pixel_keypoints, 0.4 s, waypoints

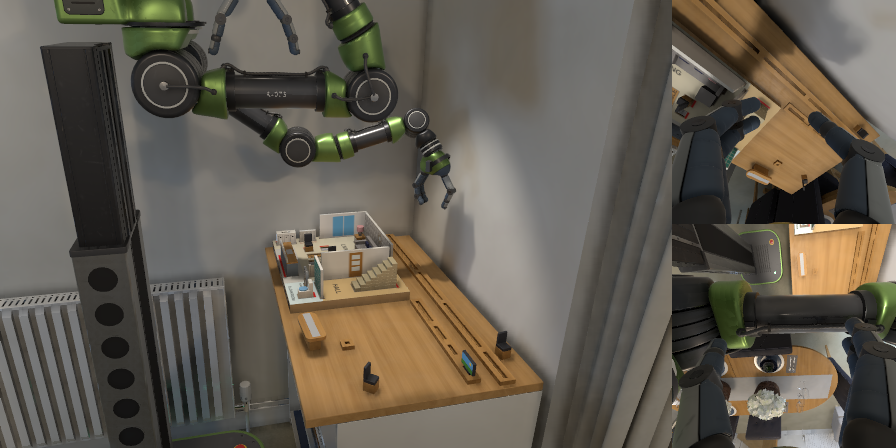R -150 -328 932, -1 93 37, 97 -8 21, 126, tips 0 -75 146, 12 74 147, -12 74 147. L 289 -68 1497, 3 91 41, 76 24 -61, 53, tips 0 36 146, 12 -34 146, -12 -34 147. Base. Camera 1636, 1 -93 -37

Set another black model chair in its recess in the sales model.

R415134499 L615425436634487435615473454t500500500i500500500m500500500 B500500500
